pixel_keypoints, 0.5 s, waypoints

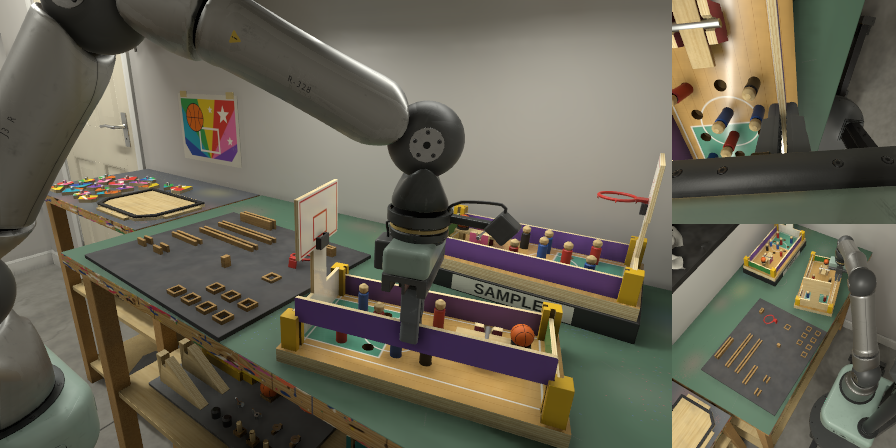R 89 126 491, -1 95 33, -40 30 -87, 5. Base. Camera 1221, 1 -94 -33

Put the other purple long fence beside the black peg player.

R578562524574688519570702528 B500500500
